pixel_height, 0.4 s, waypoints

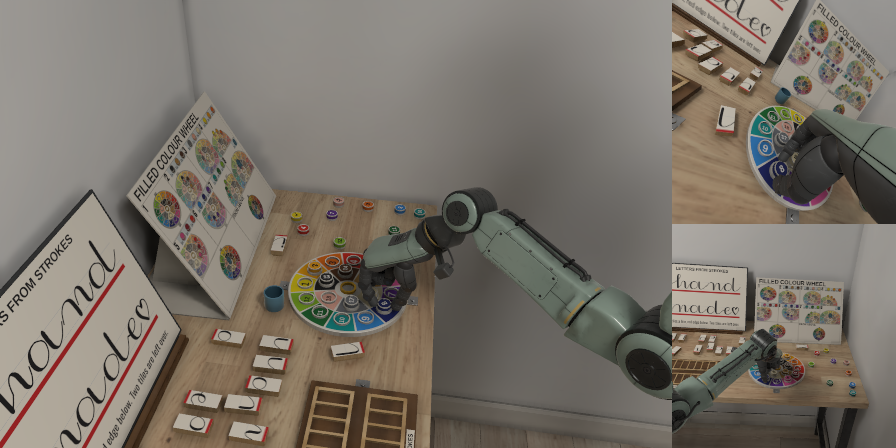R 105 782 832, 0 100 0, -93 0 38, 11, tips 15 34 148, 22 75 150, 8 54 76, -14 52 67. Base. Camera 815, 1 59 81, 100 -2 0

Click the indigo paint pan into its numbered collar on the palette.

R384294048501501499508t502493500i499507500m500499504r500499503 B500500500
